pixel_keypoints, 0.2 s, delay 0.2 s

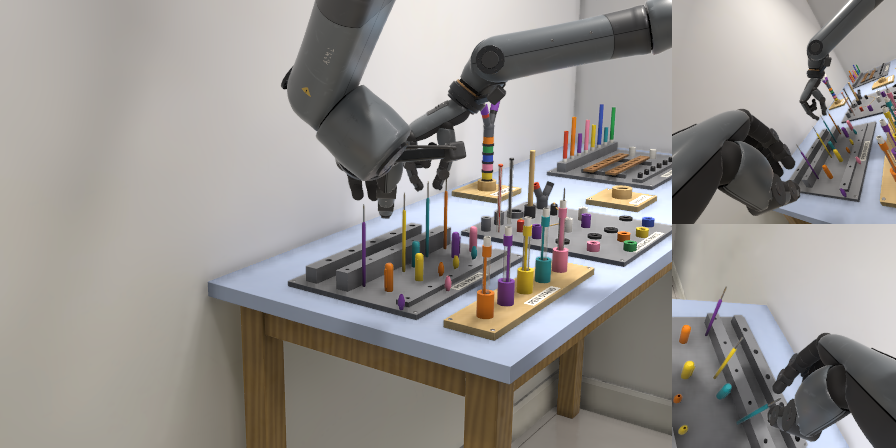R 151 -72 1530, 1 96 28, -100 -1 7, 5, tips 17 31 124, 25 62 125, 6 44 75, -13 40 66. L 58 -32 1129, 11 68 72, 9 72 -69, 14, tips 17 -32 124, 25 -62 124, 6 -62 125, -14 -63 121. Camera 491, -1 -96 -28

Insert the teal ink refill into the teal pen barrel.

R592327500597435500584435500t500503500i500497500m500500499r500500499 L539347500548472501546447498t500500499i500500501m500500500r500500500
